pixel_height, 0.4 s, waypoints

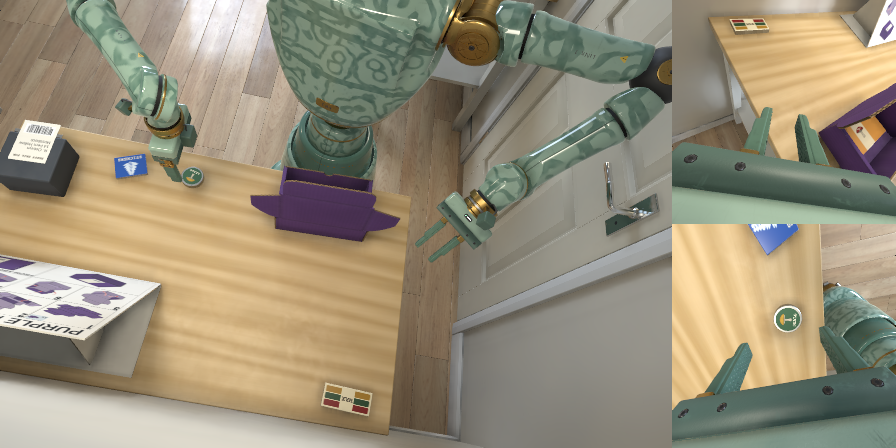R -229 841 484, 2 100 1, 11 -1 99, 85. L 296 819 291, -63 62 -47, -67 -12 74, 30. Base. Camera 948, 12 92 38, 99 -13 0

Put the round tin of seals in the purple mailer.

R184161089500500501489 L427248129 B500500500
